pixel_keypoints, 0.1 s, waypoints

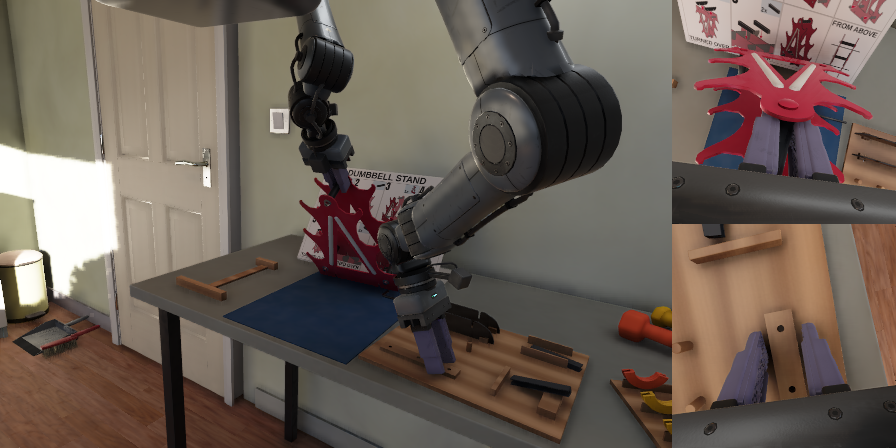R 171 225 706, 29 96 -3, -62 16 -77, 33. L 8 -86 927, 28 62 73, 88 14 -46, 15. Base. Camera 400, 4 -97 -24

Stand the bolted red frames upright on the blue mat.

R580598501608693499595712505 L486374502507438505499437498 B500500500
